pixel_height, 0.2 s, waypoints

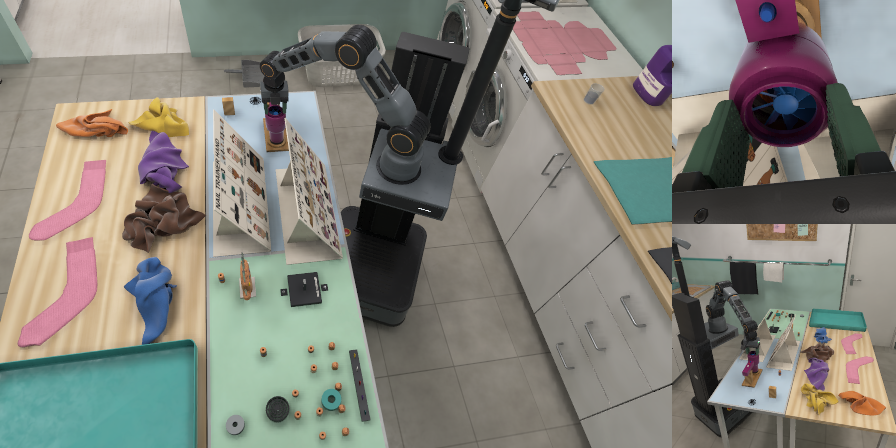R -141 1163 1297, -1 100 0, 99 1 16, 55. Base. Camera 1347, 6 83 56, 100 -7 0

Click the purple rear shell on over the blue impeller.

R274108180500500500491 B500500500
